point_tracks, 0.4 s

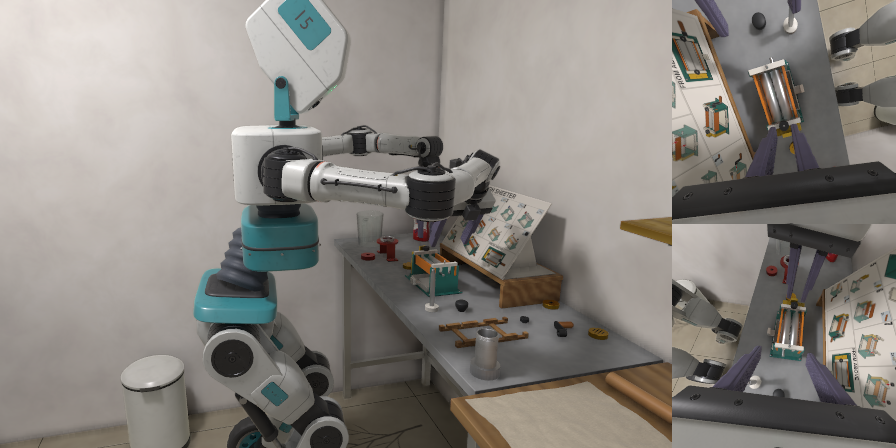R 303 42 1309, -13 68 72, 97 -7 24, 82. L 274 28 1482, 1 97 24, -99 4 -11, 26. Base. Camera 536, -1 -97 -24
0: (462.5, 207.3, 1.222)
1: (430.5, 240.1, 1.297)
2: (465.4, 237.2, 1.322)
10: (427.0, 193.0, 1.453)
11: (418.2, 232.4, 1.479)
12: (433.0, 231.8, 1.484)
base: (0.000, 0.000, 0.000)

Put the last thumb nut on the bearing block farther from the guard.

0: (462.4, 207.4, 1.223)
1: (430.5, 240.3, 1.297)
2: (465.4, 237.3, 1.322)
10: (427.2, 189.7, 1.451)
11: (418.4, 229.2, 1.477)
12: (433.2, 228.6, 1.482)
